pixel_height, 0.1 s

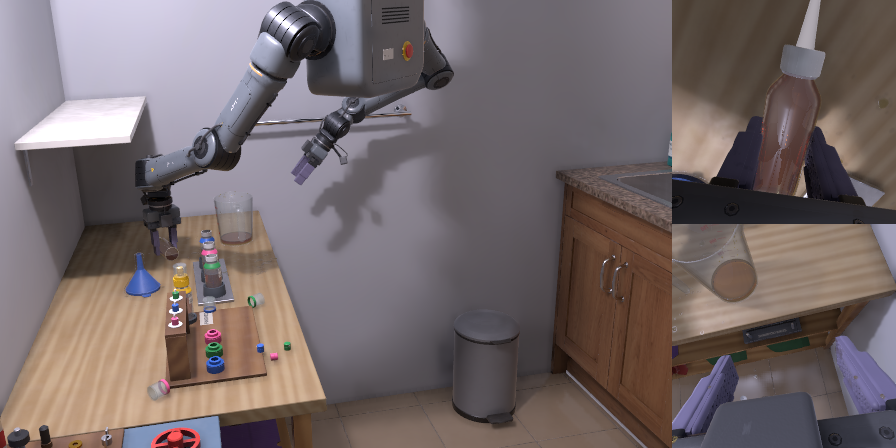R -141 544 2161, -64 77 -10, -15 0 99, 94. L -514 670 1856, 0 100 -1, 86 0 51, 39. Base. Camera 717, -1 31 95, 100 3 0

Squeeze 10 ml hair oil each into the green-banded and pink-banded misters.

R297175173 L166235086503495502498 B500500500
